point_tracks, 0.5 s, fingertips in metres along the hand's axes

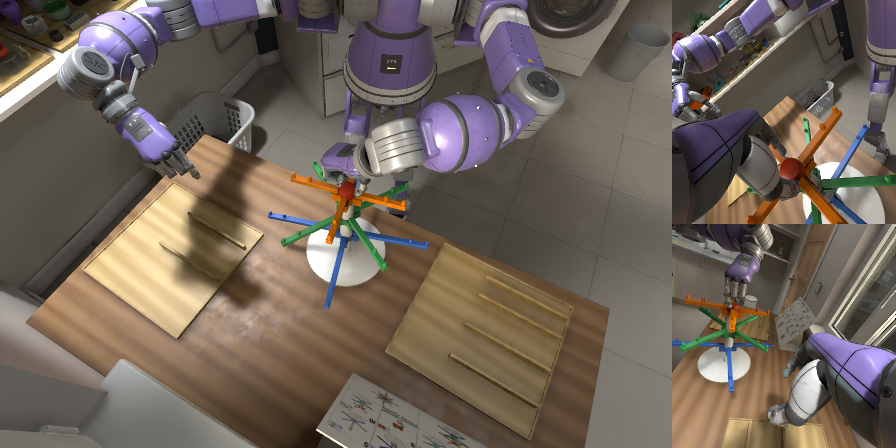R -297 -117 774, 26 43 86, 63 60 -49, 29, tips 15 16 125, 15 77 125, 6 43 74, -10 40 66. L 22 -80 773, 1 51 86, 77 54 -33, 24, tips 15 -19 124, 15 -74 125, 6 -43 74, -10 -40 66. Base. Camera 918, -1 -51 -86
0: (146.1, 126.1, 0.670)
1: (181.8, 158.5, 0.786)
2: (192.5, 171.3, 0.762)
3 thumb: (0.015, 0.016, 0.125)
4 index: (0.015, 0.077, 0.125)
5 middle: (0.006, 0.043, 0.074)
6 ring: (-0.010, 0.040, 0.066)
10: (347.0, 141.7, 0.670)
11: (354.5, 188.8, 0.765)
12: (337.3, 177.7, 0.780)
13 thumb: (0.015, -0.019, 0.124)
14 index: (0.015, -0.074, 0.125)
15 middle: (0.006, -0.043, 0.074)
16 ring: (-0.010, -0.040, 0.066)
base: (0.000, 0.000, 0.000)

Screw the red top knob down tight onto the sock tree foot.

0: (146.3, 126.1, 0.671)
1: (182.0, 158.4, 0.786)
2: (192.6, 171.3, 0.762)
5 middle: (0.006, 0.044, 0.074)
6 ring: (-0.010, 0.040, 0.067)
10: (347.2, 140.9, 0.667)
11: (357.0, 181.0, 0.772)
12: (335.3, 184.5, 0.768)
14 index: (0.015, -0.073, 0.125)
